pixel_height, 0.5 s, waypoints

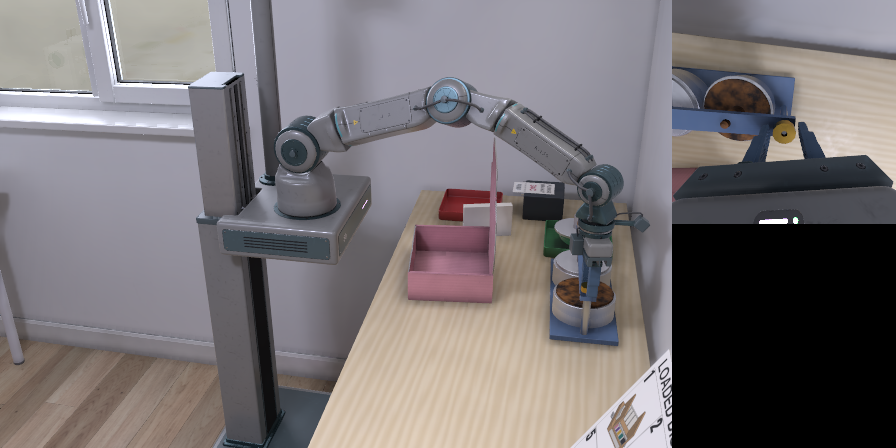R 488 824 1380, 0 100 -1, -8 -1 -100, 40. Base. Camera 958, -2 43 90, 100 5 0

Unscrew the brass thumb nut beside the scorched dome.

R588284134500563499500 B500500500
